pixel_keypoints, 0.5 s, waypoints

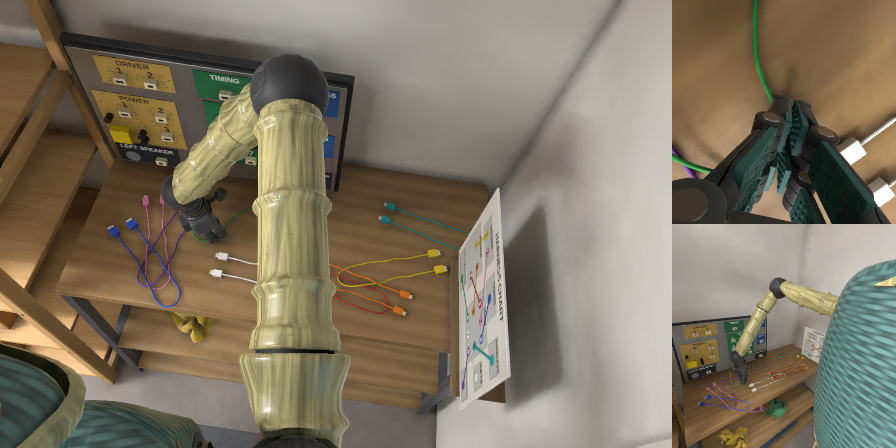R -319 26 1325, 11 42 90, 46 78 -42, 2. Camera 1954, 8 -52 -85

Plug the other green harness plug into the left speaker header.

R363484500377504503382522497
